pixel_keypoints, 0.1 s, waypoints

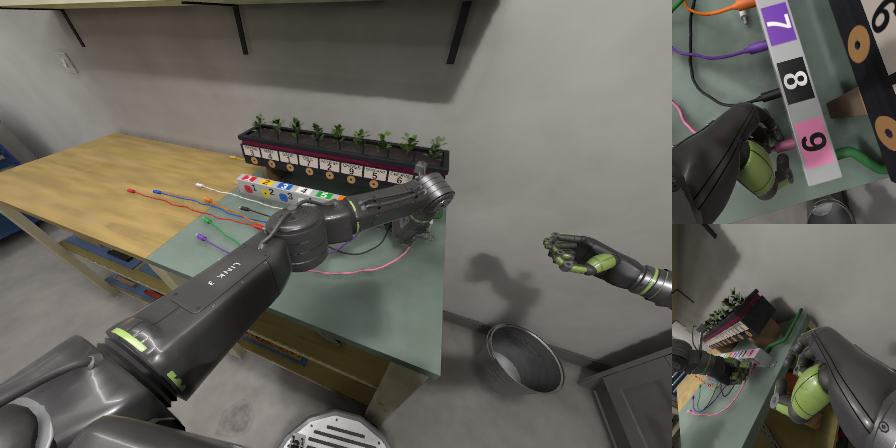R 471 64 501, -96 4 27, 17 -66 73, 8, tips 17 30 106, 18 64 107, 6 44 74, -10 40 66, -22 39 60. L 237 30 663, 61 41 68, 79 -27 -54, 7, tips 14 -33 105, 18 -65 108, 6 -45 63, -10 -43 56, -22 -42 51. Base. Camera 504, 0 -74 -68

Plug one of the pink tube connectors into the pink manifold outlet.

R777540500712551496704532506t500499500i500500500m500500500r500501500l501500500 L560485484583509482571514490t500501501i500500500m500500500r499501500l500500500 B500500500
